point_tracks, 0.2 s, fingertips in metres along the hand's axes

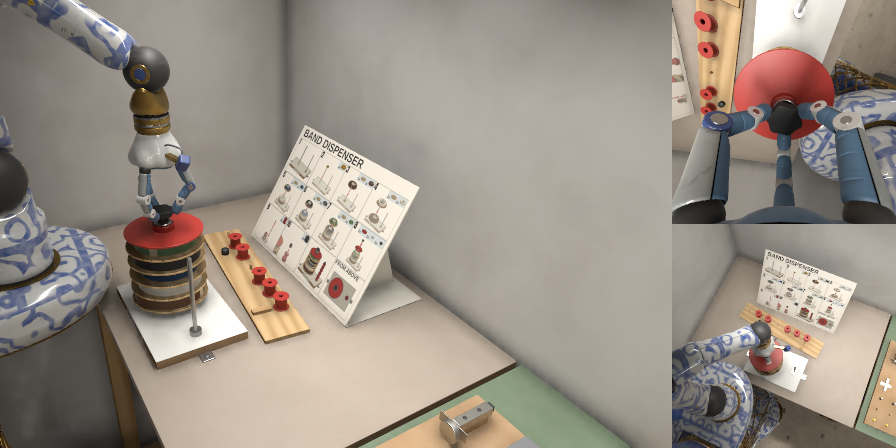R -321 -29 1039, -4 89 45, -96 9 -26, 32, tips 0 -24 146, 22 12 146, -21 12 146. Base. Camera 676, 4 -89 -46
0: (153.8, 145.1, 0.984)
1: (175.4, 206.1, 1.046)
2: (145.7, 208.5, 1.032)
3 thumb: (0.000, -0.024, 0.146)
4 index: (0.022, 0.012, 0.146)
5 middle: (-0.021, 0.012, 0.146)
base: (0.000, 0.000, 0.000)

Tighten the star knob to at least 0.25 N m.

0: (153.8, 144.4, 0.984)
1: (175.2, 205.5, 1.045)
2: (145.7, 207.8, 1.032)
3 thumb: (0.000, -0.025, 0.146)
4 index: (0.023, 0.013, 0.146)
5 middle: (-0.022, 0.013, 0.146)
